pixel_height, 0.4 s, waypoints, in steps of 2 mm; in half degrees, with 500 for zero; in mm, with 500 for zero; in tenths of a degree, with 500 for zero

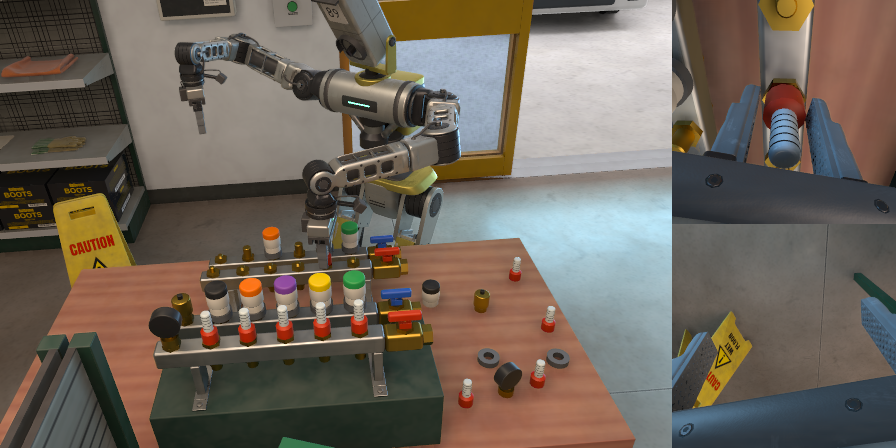R -443 661 1630, 0 100 0, 24 0 -97, 110. L -64 776 1066, 0 100 0, -16 0 -99, 36. Base. Camera 1759, -3 54 84, 100 5 0

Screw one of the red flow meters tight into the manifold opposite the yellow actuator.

R200121549 L324257492500469500500 B500500500
